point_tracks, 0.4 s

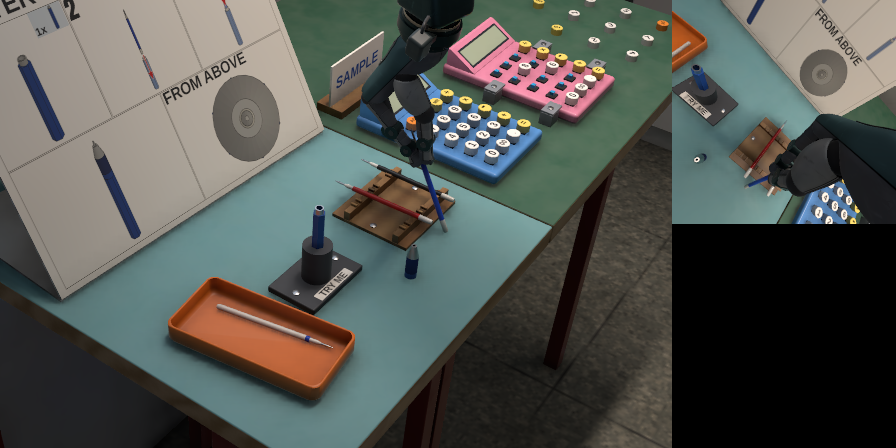R 90 -77 1125, 35 86 37, -74 1 68, 0, tips 15 38 125, 21 48 125, 4 52 125. Camera 735, 5 -77 -63
0: (379.9, 51.7, 1.080)
1: (424.2, 151.9, 1.118)
2: (409.7, 152.9, 1.131)
3: (0.015, 0.038, 0.125)
4: (0.021, 0.048, 0.125)
5: (0.004, 0.052, 0.125)

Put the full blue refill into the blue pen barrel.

0: (380.1, 48.5, 1.077)
1: (424.5, 149.0, 1.115)
2: (410.0, 150.0, 1.129)
3: (0.015, 0.040, 0.124)
4: (0.021, 0.051, 0.126)
5: (0.004, 0.051, 0.125)
